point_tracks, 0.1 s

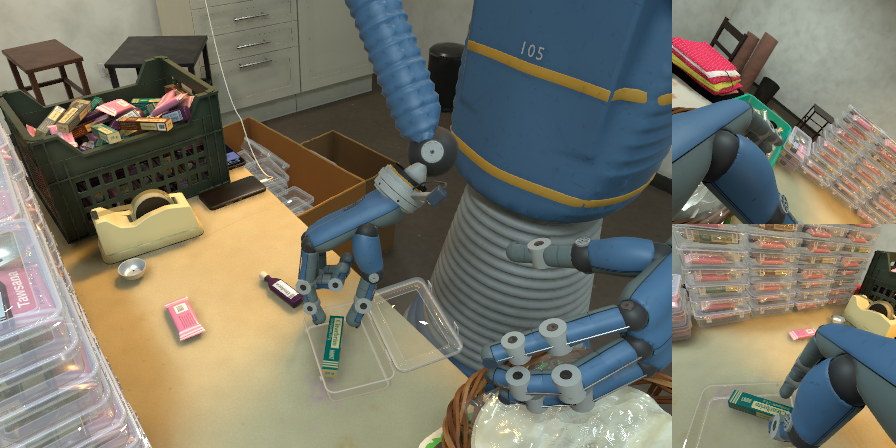R 1 150 887, -4 97 23, -99 -6 9, 16, tips 27 45 198, 28 104 200, 11 70 116, -18 65 106. L 211 91 613, -84 11 52, 36 -59 72, 154, tips 26 17 196, 37 -167 199, 7 -168 200, -22 -169 194. Camera 703, 0 -80 -60
0: (338.2, 243.2, 0.859)
1: (345.8, 311.8, 0.885)
2: (324.9, 310.2, 0.889)
3: (0.027, 0.045, 0.198)
4: (0.028, 0.104, 0.200)
5: (0.011, 0.070, 0.116)
6: (-0.018, 0.065, 0.106)
10: (629.9, 296.2, 0.550)
11: (521.6, 253.4, 0.675)
12: (504.0, 357.7, 0.550)
13: (0.026, 0.017, 0.196)
14: (0.037, -0.167, 0.199)
15: (0.007, -0.168, 0.200)
16: (-0.022, -0.169, 0.194)

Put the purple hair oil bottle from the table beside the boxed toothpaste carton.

0: (338.4, 242.9, 0.860)
1: (346.2, 311.5, 0.886)
2: (325.2, 309.9, 0.889)
4: (0.028, 0.104, 0.199)
5: (0.011, 0.070, 0.119)
10: (629.8, 296.2, 0.550)
11: (521.5, 253.5, 0.675)
12: (503.9, 357.6, 0.550)
